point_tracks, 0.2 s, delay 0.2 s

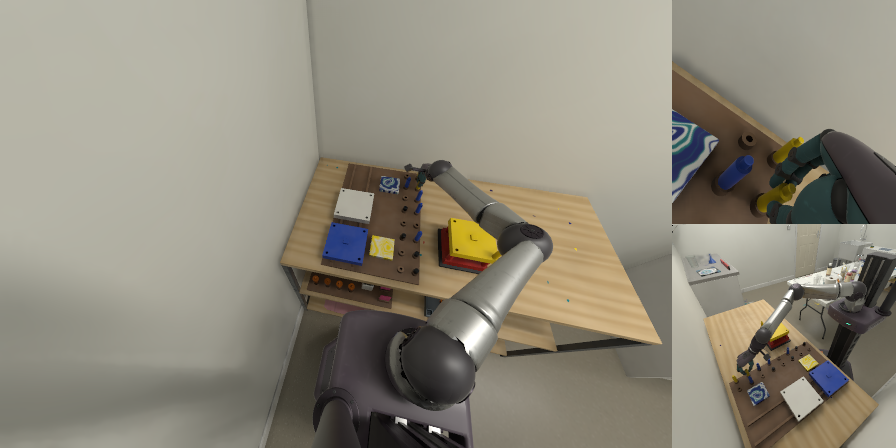R 380 -187 1009, 3 46 89, 25 -86 44, 11, tips 15 34 124, 24 59 126, 7 60 126, -10 40 62, -21 39 55. Base. Camera 800, 0 -55 -84
0: (428.3, 162.9, 0.903)
1: (419.0, 184.2, 1.002)
2: (419.6, 178.9, 1.016)
3: (0.015, 0.034, 0.124)
4: (0.024, 0.059, 0.126)
5: (0.007, 0.060, 0.126)
6: (-0.010, 0.040, 0.062)
7: (-0.021, 0.039, 0.055)
base: (0.000, 0.000, 0.000)

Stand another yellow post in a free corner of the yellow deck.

0: (436.1, 155.1, 0.839)
1: (425.5, 177.8, 0.941)
2: (425.9, 174.2, 0.950)
3: (0.015, 0.042, 0.122)
4: (0.023, 0.056, 0.125)
5: (0.006, 0.054, 0.124)
6: (-0.010, 0.040, 0.058)
7: (-0.021, 0.040, 0.052)
